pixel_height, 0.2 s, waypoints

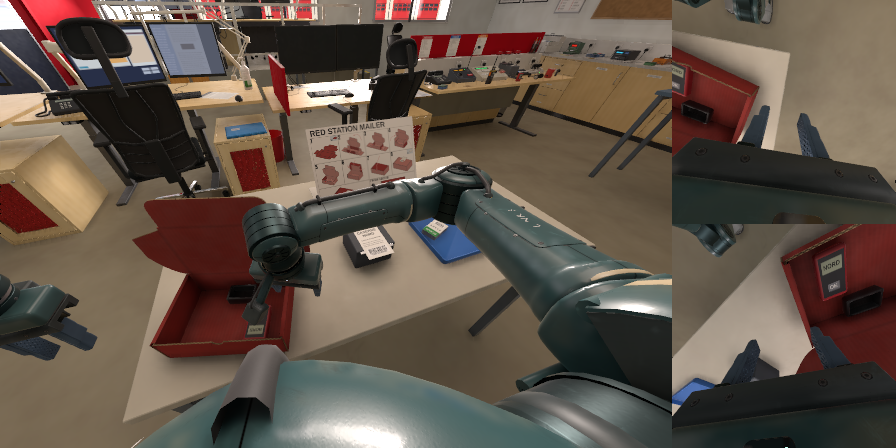R -78 409 247, 3 98 21, -99 0 12, 72. L -420 378 126, 1 100 0, -96 1 -27, 40. Base. Head -16 43. Camera 549, 0 68 73, 100 0 0

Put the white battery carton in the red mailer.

R322281144500509500500 L066345171 E501500
